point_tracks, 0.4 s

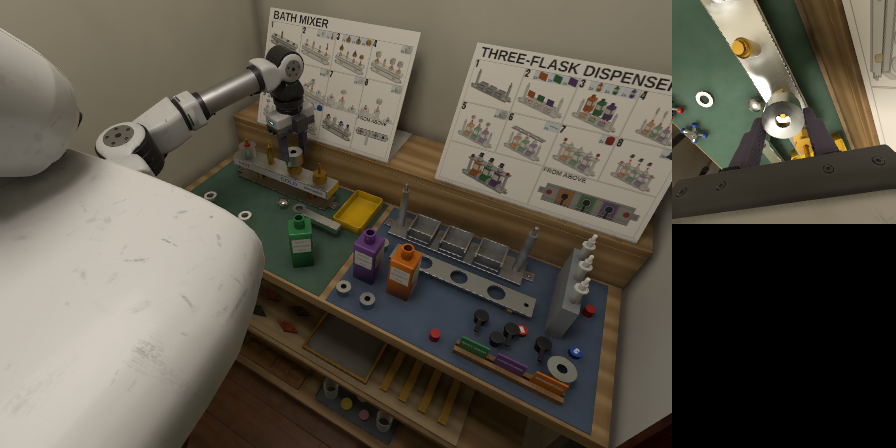R -106 -183 971, 2 72 70, 72 -49 49, 47. Camera 676, -1 -72 -69
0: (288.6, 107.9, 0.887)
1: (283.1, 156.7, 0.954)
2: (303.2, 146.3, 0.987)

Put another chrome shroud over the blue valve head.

0: (288.6, 110.5, 0.892)
1: (284.8, 158.0, 0.962)
2: (301.6, 149.2, 0.990)
